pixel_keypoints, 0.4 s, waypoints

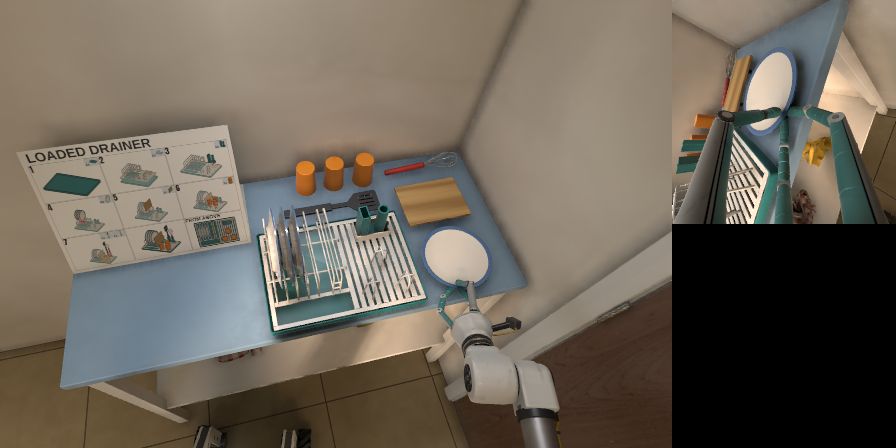R 293 155 966, 9 -40 91, -12 90 41, 9, tips 0 -11 199, 9 5 200, -9 5 200. Base. Camera 899, 5 -54 -84

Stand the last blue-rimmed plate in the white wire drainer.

R630640500621588502618599498t500506499i493496498m509495498 B500500500
